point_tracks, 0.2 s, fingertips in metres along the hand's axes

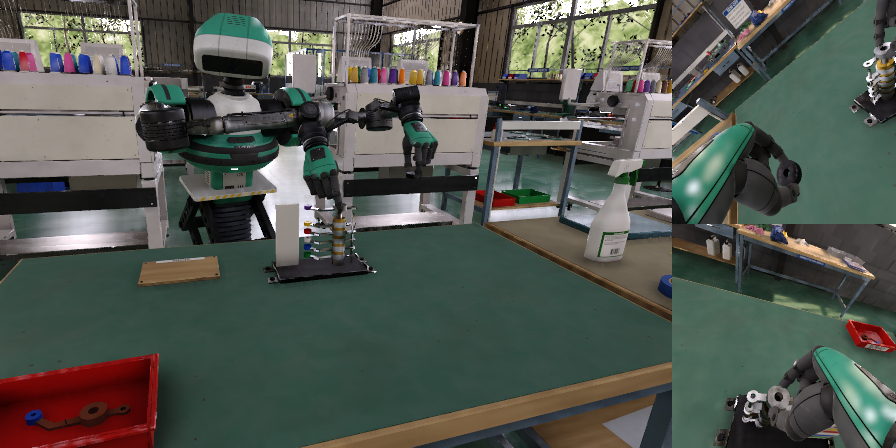R 6 -49 989, 29 90 31, 1 32 -95, 14, tips 15 26 124, 16 66 125, 7 45 63, -10 42 56, -22 42 51. L 208 -139 1162, -4 95 32, -33 -31 89, 15, tips 15 -26 124, 15 -67 125, 7 -45 63, -10 -43 56, -22 -42 51. Base. Camera 428, 3 -95 -31
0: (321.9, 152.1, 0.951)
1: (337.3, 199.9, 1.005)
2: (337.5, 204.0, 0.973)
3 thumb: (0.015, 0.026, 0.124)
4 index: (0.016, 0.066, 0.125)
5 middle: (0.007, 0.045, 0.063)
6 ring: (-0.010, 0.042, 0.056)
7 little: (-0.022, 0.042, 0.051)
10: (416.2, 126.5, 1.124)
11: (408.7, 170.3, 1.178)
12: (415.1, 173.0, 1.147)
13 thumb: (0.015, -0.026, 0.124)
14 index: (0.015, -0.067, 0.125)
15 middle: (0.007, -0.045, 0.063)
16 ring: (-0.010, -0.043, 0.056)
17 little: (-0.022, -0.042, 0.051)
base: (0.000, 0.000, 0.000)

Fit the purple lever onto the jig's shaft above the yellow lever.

0: (322.0, 154.6, 0.953)
1: (337.4, 203.0, 1.000)
2: (337.5, 205.5, 0.981)
3 thumb: (0.017, 0.040, 0.120)
4 index: (0.017, 0.053, 0.122)
6 ring: (-0.011, 0.042, 0.057)
10: (416.2, 126.3, 1.124)
11: (410.0, 170.7, 1.171)
12: (413.7, 172.2, 1.153)
13 thumb: (0.016, -0.040, 0.121)
14 index: (0.017, -0.054, 0.122)
17 little: (-0.021, -0.042, 0.051)
